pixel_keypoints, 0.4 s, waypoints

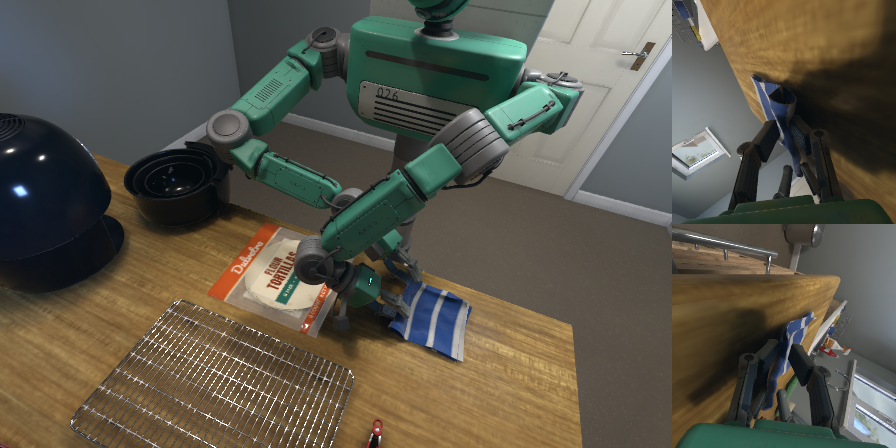R 172 124 763, 65 76 1, 53 -44 -73, 15. L 132 183 697, 80 54 27, -53 44 72, 15. Base. Camera 634, 6 -72 -69

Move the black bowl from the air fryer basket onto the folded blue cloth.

R520478470544547485556541476 L507557440544608461558601463 B500500500
